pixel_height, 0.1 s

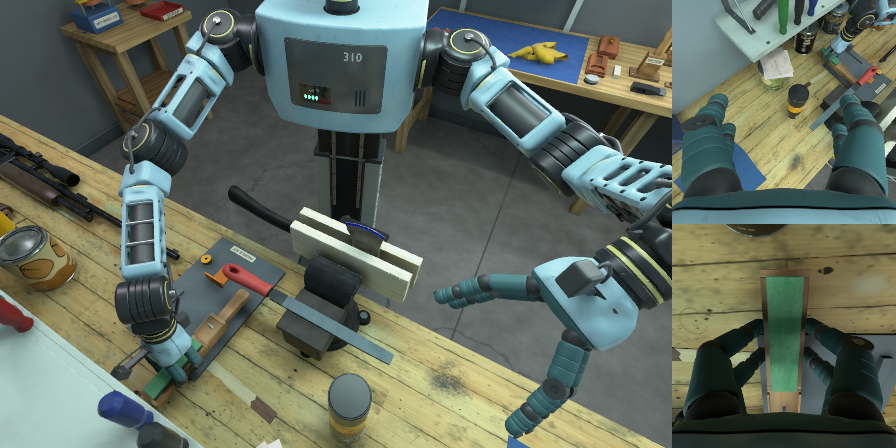R -315 717 227, -8 99 -15, -85 1 52, 36, tips 18 -25 130, 19 27 131, -19 27 131, -19 -26 131. L 152 366 130, -71 67 -23, -31 0 95, 112, tips 19 66 131, 19 -66 131, -19 -66 131, -19 66 131. Base. Camera 753, 0 77 64, 100 0 0

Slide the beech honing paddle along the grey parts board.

R175369031500500501485t500518494i500471489m500471489r500527490 L484351388500500500500m500500500r500500500 B500500500
